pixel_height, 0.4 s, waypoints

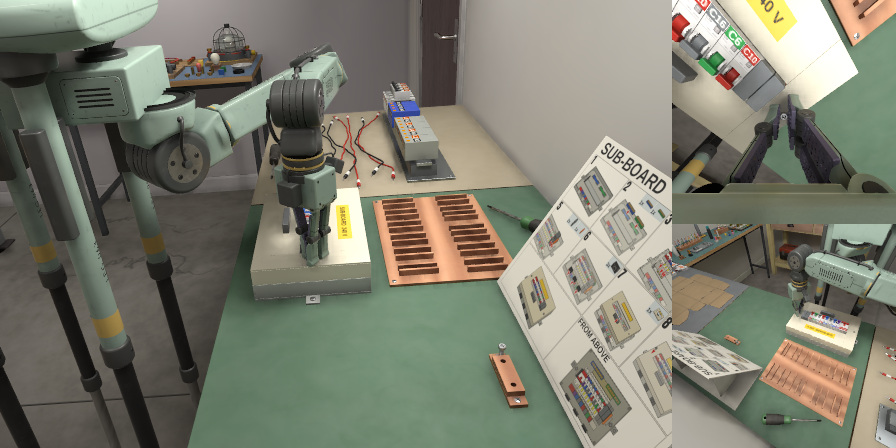R -68 446 760, 0 100 0, 78 0 -63, 9. Base. Camera 527, -3 47 88, 100 6 0

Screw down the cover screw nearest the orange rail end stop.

R312251081500601500491 B500500500
